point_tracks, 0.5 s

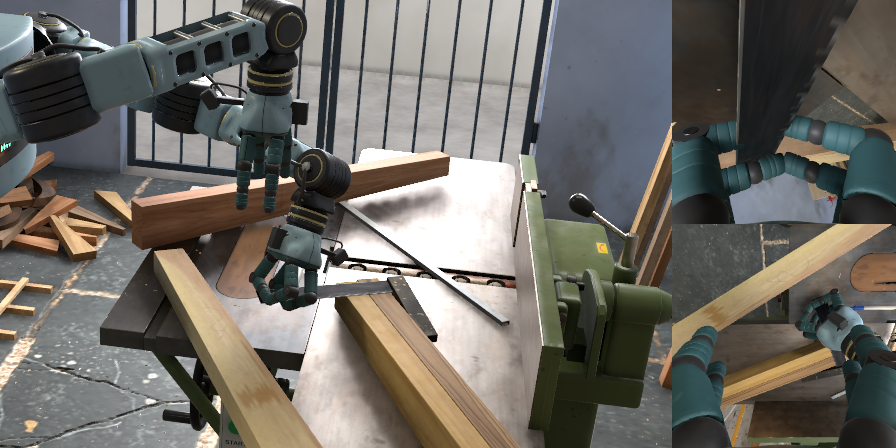R -98 -55 1526, -8 92 39, 11 -38 92, 112, tips 19 -66 131, 19 66 131, -19 66 131, -19 -66 131. L -92 134 1673, -32 94 -5, 56 15 -82, 0, tips 19 4 106, 19 -5 107, -19 -5 106, -19 5 107. Camera 818, 8 -92 -39
0: (267.8, 98.3, 1.479)
1: (254.5, 200.5, 1.466)
2: (271.1, 166.7, 1.587)
3: (0.019, -0.066, 0.131)
4: (0.019, 0.066, 0.131)
5: (-0.019, 0.066, 0.131)
6: (-0.019, -0.066, 0.131)
10: (299.8, 236.6, 1.679)
11: (277.1, 314.0, 1.665)
12: (270.2, 311.1, 1.681)
13: (0.019, 0.004, 0.106)
14: (0.019, -0.005, 0.107)
15: (-0.019, -0.005, 0.106)
16: (-0.019, 0.005, 0.107)

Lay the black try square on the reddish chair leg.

0: (267.5, 98.1, 1.479)
1: (254.2, 200.3, 1.466)
2: (270.9, 166.6, 1.586)
10: (295.5, 219.5, 1.677)
11: (274.5, 296.9, 1.655)
12: (267.5, 295.1, 1.671)
13: (0.019, -0.007, 0.097)
14: (0.019, 0.012, 0.089)
15: (-0.019, 0.012, 0.091)
16: (-0.019, -0.013, 0.090)
